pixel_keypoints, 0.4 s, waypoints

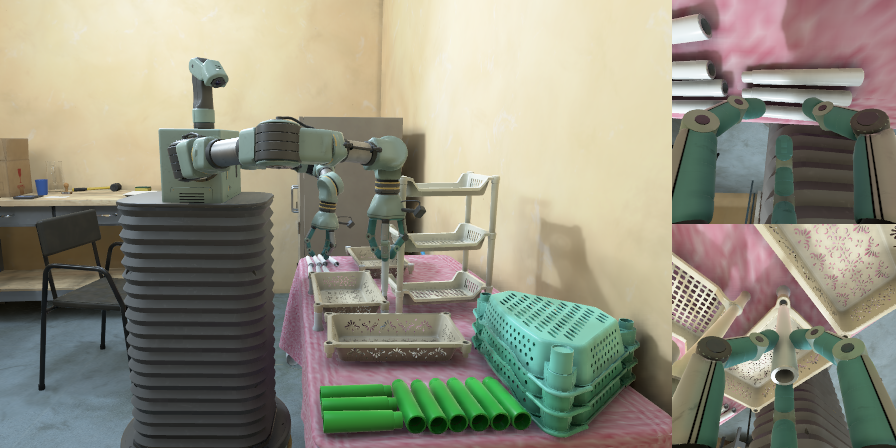R 121 74 1149, -1 98 18, -94 5 -34, 12, tips 0 -14 145, 12 7 145, -12 7 145. L -52 103 1646, -14 98 15, 63 20 -75, 40, tips 0 28 147, 24 -14 146, -24 -14 146. Base. Camera 459, 1 -98 -17

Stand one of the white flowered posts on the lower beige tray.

R549483506558554508537557501t500532477i462476461m537477462 L489509504488562507480556502i500500500m500500500 B500500500
